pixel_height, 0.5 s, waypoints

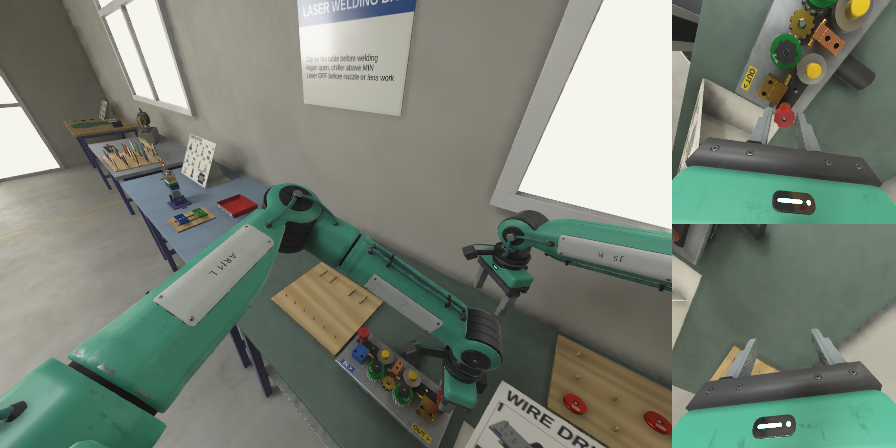R 392 497 416, 0 100 0, -11 0 99, 78. L 230 584 229, 0 100 -1, 36 0 93, 34. Base. Camera 688, 0 55 84, 100 0 0

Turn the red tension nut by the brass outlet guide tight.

R488296191 L445394104500511500482 B500500500
